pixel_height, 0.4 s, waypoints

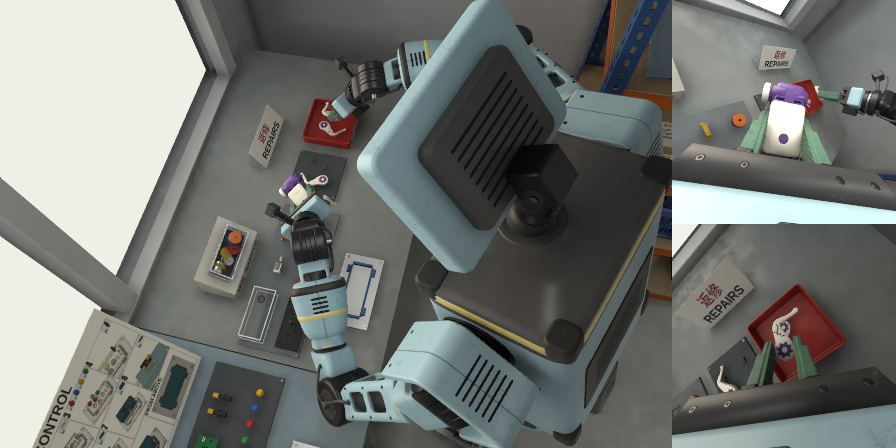R -136 1314 964, -49 85 21, 62 18 76, 26. L -206 1239 680, -16 53 83, 76 -48 45, 41. Base. Camera 1397, -9 89 44, 99 10 0

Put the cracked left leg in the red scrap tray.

R340112038525476502474 L302196158500500500490 B500500500
